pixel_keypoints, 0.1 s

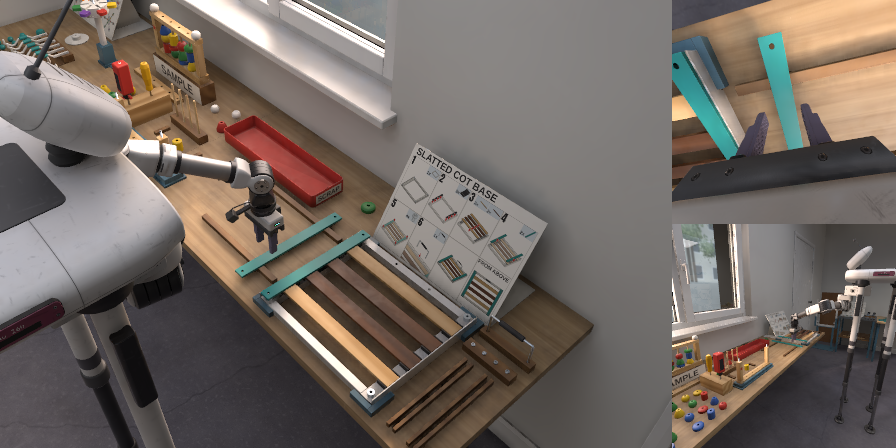R -184 50 1764, 0 73 68, -67 -51 55, 47. Base. Camera 1310, 0 -73 -68

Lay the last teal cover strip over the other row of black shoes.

R427476501438536501423517501 B500500500
